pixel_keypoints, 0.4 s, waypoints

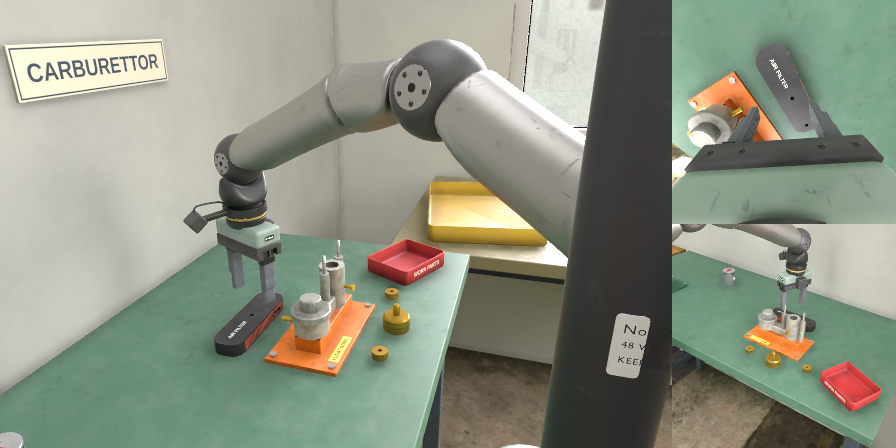R -141 108 846, 3 93 36, -73 -23 65, 72. Camera 482, -3 -93 -36

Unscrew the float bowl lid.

R437467445441586446444559449
